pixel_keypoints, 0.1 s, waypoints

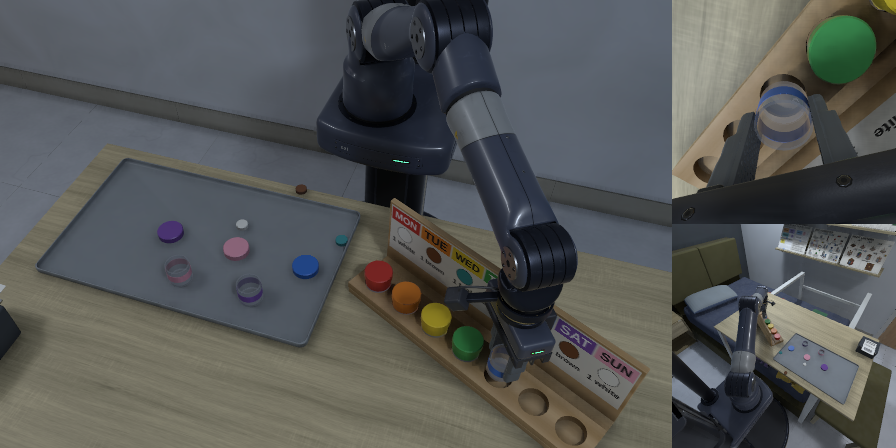R 238 190 907, 2 68 73, -22 -71 66, 40. Base. Camera 871, -1 -68 -74

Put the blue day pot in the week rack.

R683625501674725502659675499 B500500500
